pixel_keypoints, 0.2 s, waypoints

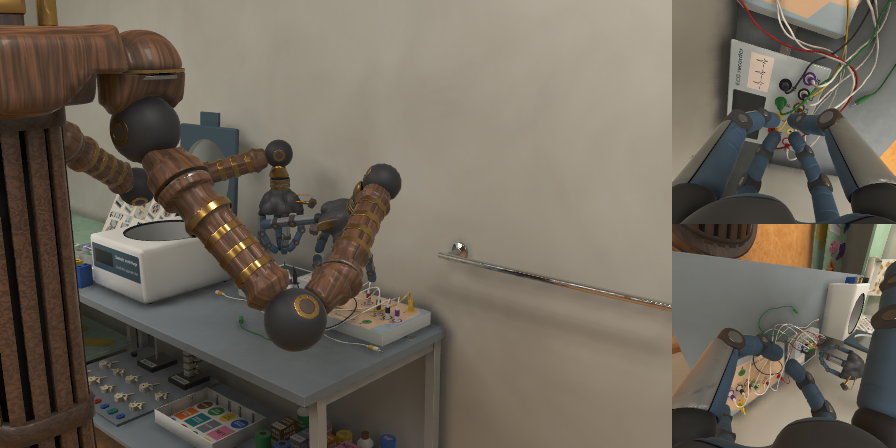R -45 75 1713, -51 58 64, 12 -69 71, 12, tips 0 -15 163, 146 0 158, 0 16 163, -145 0 158. L -161 68 2176, 2 97 24, 28 23 -93, 21, tips 0 21 179, 21 0 179, 0 -20 179, -23 0 179. Base. Camera 755, -1 -97 -24

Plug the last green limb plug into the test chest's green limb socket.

R506502500479552501481540498t500500500i501500499m500500500r500500500 L441464494444524495442520492t500500500i500500499m500500500r501500499 B500500500
